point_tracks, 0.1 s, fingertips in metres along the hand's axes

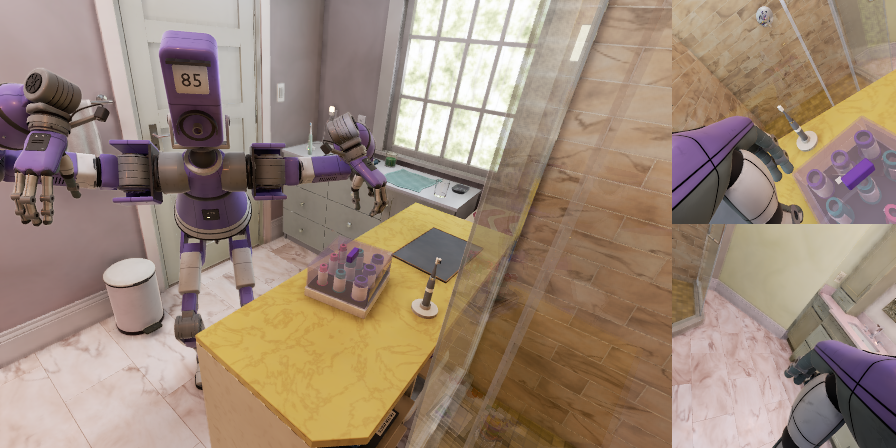R -543 -38 687, -9 88 47, 14 47 -87, 96, tips 15 -12 123, 21 106 124, 4 106 125, -13 107 122. L 83 -43 961, -8 88 46, -83 -31 45, 34, tips 15 -22 124, 24 -71 125, 6 -71 125, -10 -40 66. Base. Camera 621, 8 -88 -47
0: (41.1, 143.8, 0.631)
1: (74.8, 192.2, 0.737)
2: (42.3, 217.4, 0.636)
3 thumb: (0.015, -0.012, 0.123)
4 index: (0.021, 0.106, 0.124)
5 middle: (0.004, 0.106, 0.125)
6 ring: (-0.013, 0.107, 0.122)
10: (370.5, 165.8, 0.906)
11: (356.5, 204.7, 0.973)
12: (373.7, 210.5, 0.949)
13 thumb: (0.015, -0.022, 0.124)
14 index: (0.024, -0.071, 0.125)
15 middle: (0.006, -0.071, 0.125)
16 ring: (-0.010, -0.040, 0.066)
base: (0.000, 0.000, 0.000)

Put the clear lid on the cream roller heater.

0: (41.0, 144.0, 0.631)
1: (74.8, 192.3, 0.738)
2: (42.2, 217.5, 0.637)
10: (375.3, 157.8, 0.934)
11: (361.4, 195.8, 1.004)
12: (377.5, 201.6, 0.977)
16 ring: (-0.010, -0.041, 0.066)
